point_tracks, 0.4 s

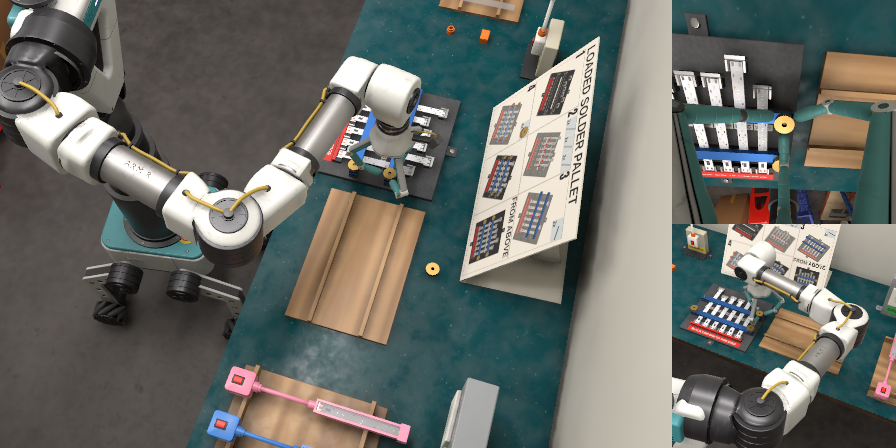R 110 -89 1438, 3 46 89, -69 65 -31, 31, tips 0 -21 167, 18 11 167, -19 11 167. Base. Camera 1253, -4 -46 -89
0: (390.2, 147.7, 1.331)
1: (396.2, 172.1, 1.446)
2: (379.9, 187.7, 1.430)
3: (0.000, -0.021, 0.167)
4: (0.018, 0.011, 0.167)
5: (-0.019, 0.011, 0.167)
base: (0.000, 0.000, 0.000)

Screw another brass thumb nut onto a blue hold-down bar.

0: (390.2, 148.0, 1.332)
1: (395.6, 172.3, 1.446)
2: (380.3, 187.9, 1.430)
3: (0.000, -0.020, 0.168)
4: (0.018, 0.010, 0.167)
